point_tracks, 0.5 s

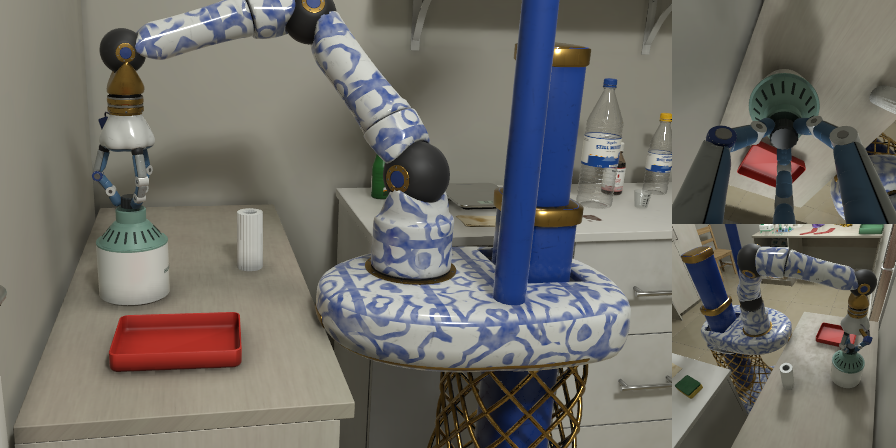R -361 -46 1308, -4 95 29, 99 -1 17, 26, tips 0 -21 147, 18 10 146, -19 11 146. Camera 1310, 3 -96 -29
0: (125.8, 128.9, 1.273)
1: (115.3, 197.0, 1.304)
2: (142.4, 196.8, 1.312)
3: (0.000, -0.021, 0.147)
4: (0.018, 0.010, 0.146)
5: (-0.019, 0.011, 0.146)

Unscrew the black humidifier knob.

0: (125.8, 129.4, 1.273)
1: (114.3, 197.2, 1.305)
2: (143.5, 197.4, 1.312)
3: (0.000, -0.023, 0.147)
4: (0.019, 0.011, 0.146)
5: (-0.020, 0.012, 0.146)
